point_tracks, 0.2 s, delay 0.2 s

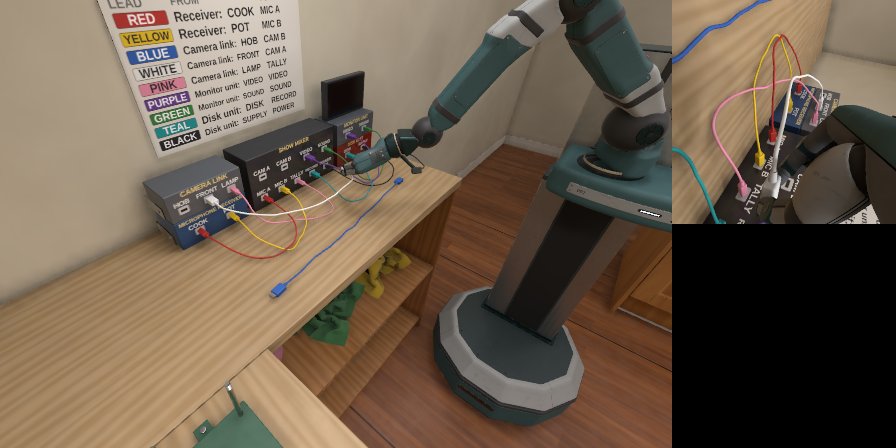R 33 -154 894, -55 6 83, -75 41 -52, 8, tips 16 30 124, 16 60 125, 7 45 63. Base. Camera 540, 0 -79 -62
0: (374.2, 159.3, 0.794)
1: (350.1, 167.4, 0.901)
2: (343.0, 170.5, 0.887)
3: (0.016, 0.030, 0.124)
4: (0.016, 0.060, 0.125)
5: (0.007, 0.045, 0.063)
base: (0.000, 0.000, 0.000)

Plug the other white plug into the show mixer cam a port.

0: (340.1, 162.2, 0.769)
1: (317.7, 172.5, 0.873)
2: (312.3, 175.0, 0.862)
3: (0.016, 0.040, 0.122)
4: (0.017, 0.050, 0.122)
5: (0.006, 0.045, 0.063)
